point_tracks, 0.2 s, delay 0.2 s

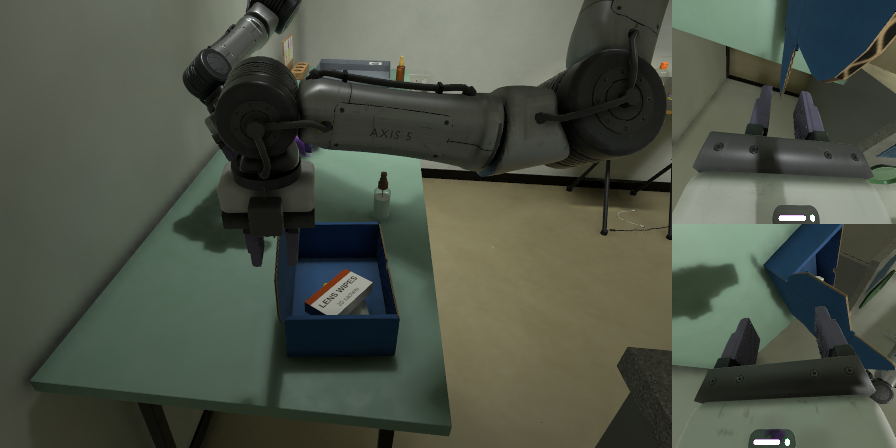R -161 -139 844, 50 86 7, 79 -43 -43, 69. L -71 28 501, -1 78 62, 100 -1 3, 30. Base. Camera 1355, 1 -83 -56
0: (221.0, 98.2, 0.835)
1: (237.1, 163.1, 0.863)
2: (269.4, 140.5, 0.825)
10: (264.6, 156.9, 0.426)
11: (295.6, 246.8, 0.502)
12: (253.0, 247.5, 0.500)
base: (0.000, 0.000, 0.000)

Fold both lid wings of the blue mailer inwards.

0: (219.9, 103.7, 0.838)
1: (235.6, 169.9, 0.874)
2: (271.2, 142.5, 0.818)
10: (266.9, 179.8, 0.443)
11: (296.5, 263.4, 0.519)
12: (255.3, 264.1, 0.517)
